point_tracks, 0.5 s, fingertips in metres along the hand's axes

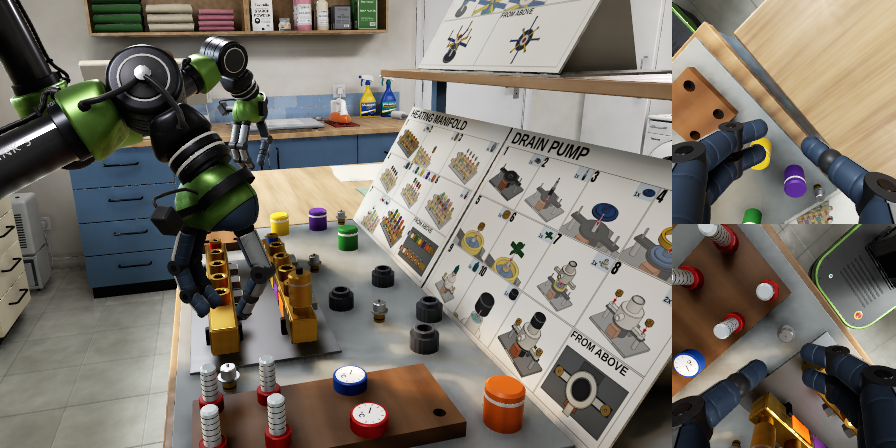R -122 85 589, 2 96 30, -93 -9 35, 28, tips 0 -23 146, 12 22 147, -12 22 147. L -185 -143 1205, 2 96 29, 52 -26 81, 28, tips 0 23 145, 12 -22 146, -12 -22 146. Base. Camera 377, -2 -95 -30
0: (215.2, 194.6, 0.553)
1: (243.3, 303.4, 0.580)
2: (206.0, 297.3, 0.597)
3 thumb: (0.000, -0.023, 0.146)
4 index: (0.012, 0.022, 0.147)
5 middle: (-0.012, 0.022, 0.147)
10: (249.2, 105.5, 1.170)
11: (259.6, 158.0, 1.225)
12: (245.9, 161.5, 1.186)
13 thumb: (0.000, 0.023, 0.145)
14 index: (0.012, -0.022, 0.146)
15 middle: (-0.012, -0.022, 0.146)
base: (0.000, 0.000, 0.000)

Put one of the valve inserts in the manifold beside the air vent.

0: (214.3, 213.5, 0.557)
1: (242.5, 320.4, 0.585)
2: (205.1, 314.2, 0.601)
10: (249.3, 105.6, 1.170)
11: (259.8, 158.1, 1.225)
12: (246.0, 161.6, 1.186)
14 index: (0.012, -0.022, 0.147)
15 middle: (-0.012, -0.022, 0.147)
